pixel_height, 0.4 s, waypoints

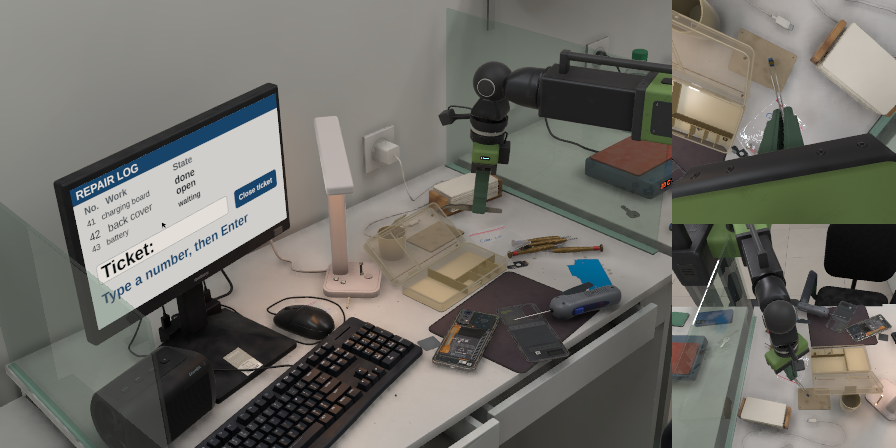R 225 947 1721, -8 100 2, 16 0 99, 4. Camera 1010, -3 49 87, 100 5 0

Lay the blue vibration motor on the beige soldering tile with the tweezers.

R477205062500502501501
